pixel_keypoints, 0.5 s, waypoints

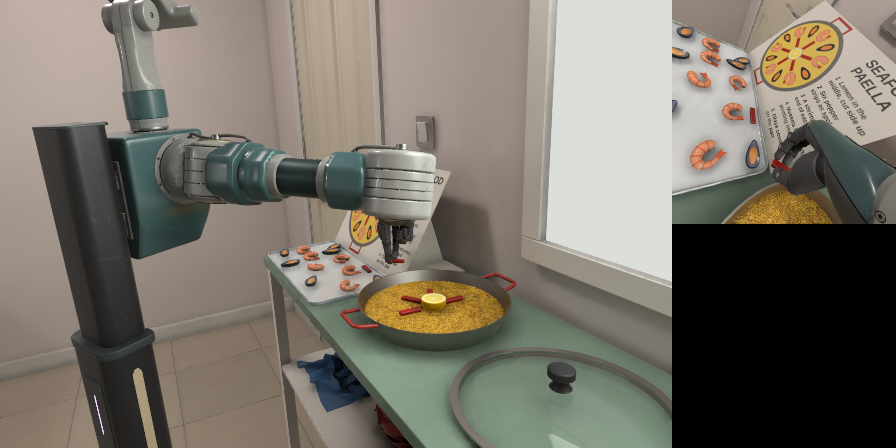R 129 77 1138, 6 96 28, 27 -28 92, 8, tips 15 35 124, 24 59 125, 6 59 125, -10 42 56, -22 42 51. Base. Camera 475, -7 -96 -27

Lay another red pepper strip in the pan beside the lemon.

R596499361595584369599579362t500508498i499495499m500495497r500501499l501500500 B500500500
